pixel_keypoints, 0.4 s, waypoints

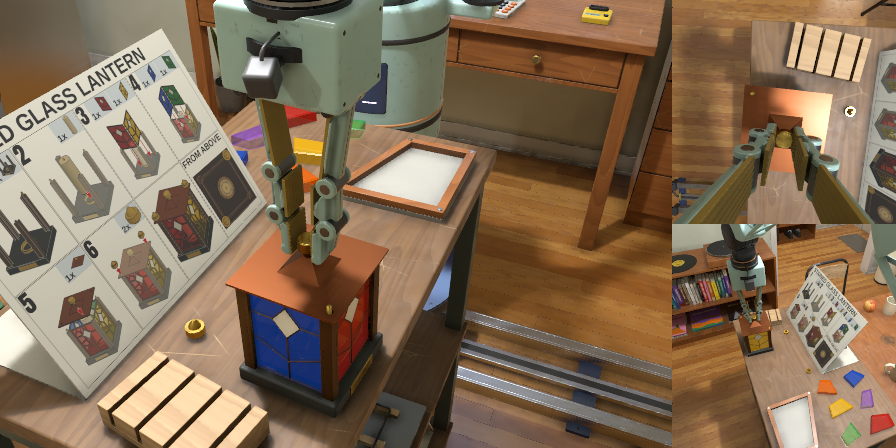R -28 9 692, 1 80 60, -88 -28 39, 22. Camera 1472, -1 -80 -60

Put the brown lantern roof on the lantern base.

R467358501499526494445500507
